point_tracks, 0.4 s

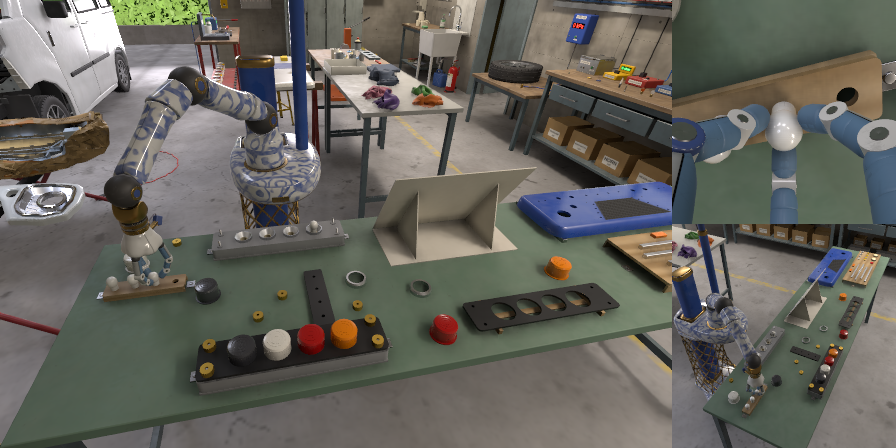R -480 135 941, -3 83 56, 84 33 -44, 22, tips 0 -20 147, 17 10 147, -16 9 147. Base. Camera 700, 1 -82 -57
0: (139.1, 237.5, 0.873)
1: (146.9, 271.3, 0.950)
2: (156.8, 277.6, 0.931)
3: (0.000, -0.020, 0.147)
4: (0.017, 0.010, 0.147)
5: (-0.016, 0.009, 0.147)
base: (0.000, 0.000, 0.000)

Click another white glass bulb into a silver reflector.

0: (139.1, 237.7, 0.873)
1: (149.0, 272.7, 0.946)
2: (154.7, 276.4, 0.935)
3: (0.000, -0.004, 0.139)
4: (-0.003, -0.001, 0.135)
5: (0.002, -0.001, 0.136)
